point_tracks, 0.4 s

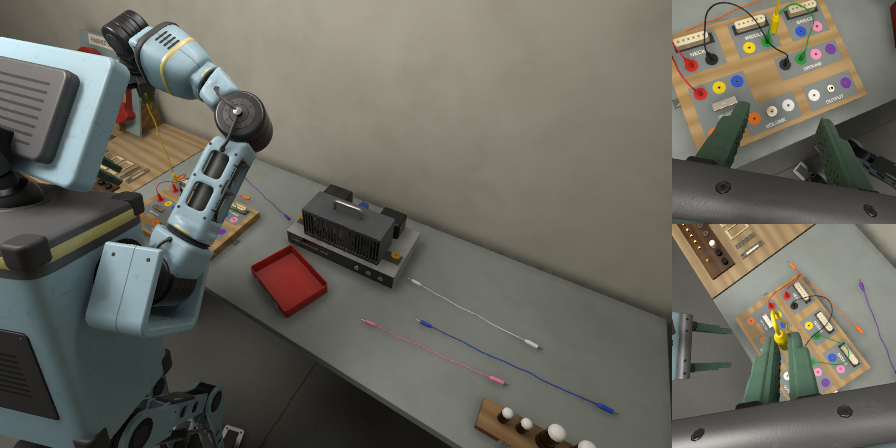R -488 -328 898, -32 27 91, 83 -39 40, 9. L -636 -144 1011, 53 42 74, 41 63 -66, 60. Base. Camera 864, -1 -72 -70
0: (136.5, 63.9, 0.789)
1: (140.0, 97.2, 0.892)
2: (151.7, 94.5, 0.904)
10: (70.7, 149.8, 0.922)
11: (115.8, 181.1, 0.984)
12: (115.9, 166.2, 1.037)
base: (0.000, 0.000, 0.000)

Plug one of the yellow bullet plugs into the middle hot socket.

0: (136.6, 63.8, 0.789)
1: (141.8, 96.8, 0.894)
2: (150.0, 94.9, 0.902)
10: (70.9, 149.8, 0.923)
11: (116.0, 181.1, 0.985)
12: (116.1, 166.2, 1.037)
